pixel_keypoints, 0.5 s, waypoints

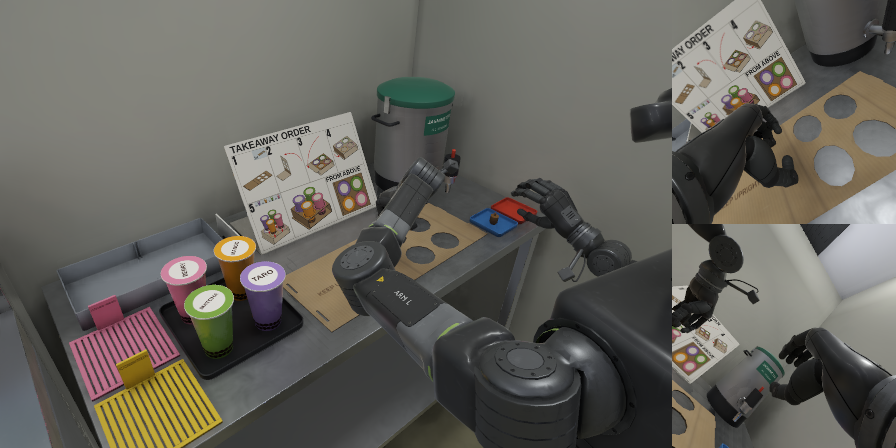R 439 -51 1067, -48 -26 84, -37 -81 -46, 40, tips 15 19 124, 21 74 125, 4 74 125, -12 75 122, -28 77 109. L 165 -6 1145, 14 75 64, 54 49 -68, 24, tips 16 -20 106, 16 -74 108, 6 -44 74, -10 -40 66, -21 -39 59. Base. Camera 748, 0 -83 -56

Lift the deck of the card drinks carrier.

R676554572641522556640497538t500500500i500500500r500500500 L566469565575527561562513563t501500500i500500499m500500500r500500500l500500500 B500500500
